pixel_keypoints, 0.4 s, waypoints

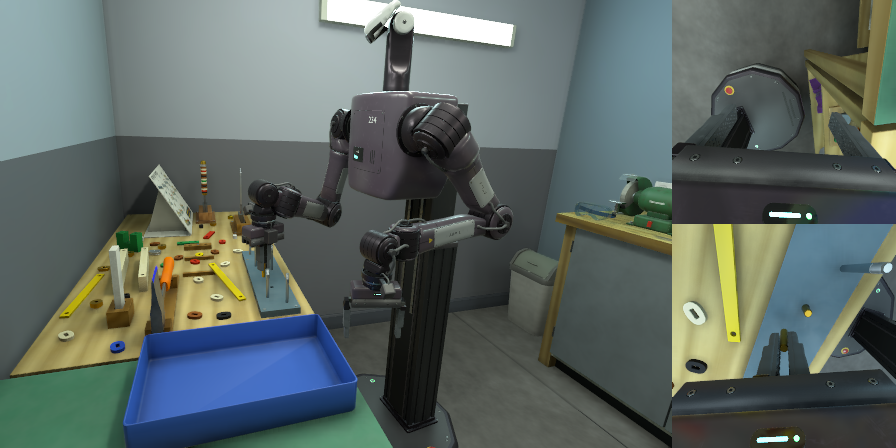R -206 117 1074, -5 96 27, 70 -16 70, 9. L 85 252 886, -5 96 26, -100 -2 -9, 110. Base. Camera 1252, 5 -97 -26

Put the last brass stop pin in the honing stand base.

R435503481432566483437563478 L539588500 B501500500
